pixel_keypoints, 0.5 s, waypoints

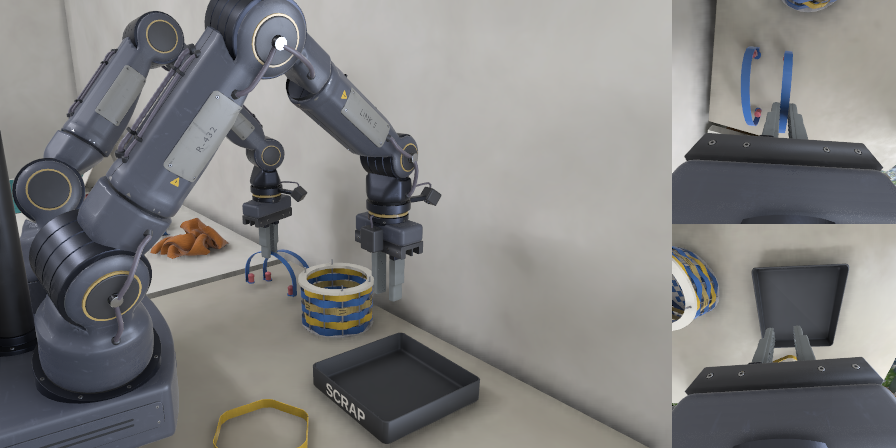R 84 106 989, 2 95 31, 61 23 -76, 27. L -149 61 1357, 1 95 30, -60 25 -76, 11. Base. Camera 576, -1 -95 -31

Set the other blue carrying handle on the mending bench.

R551491500 L431471503430550505437545501 B500500500
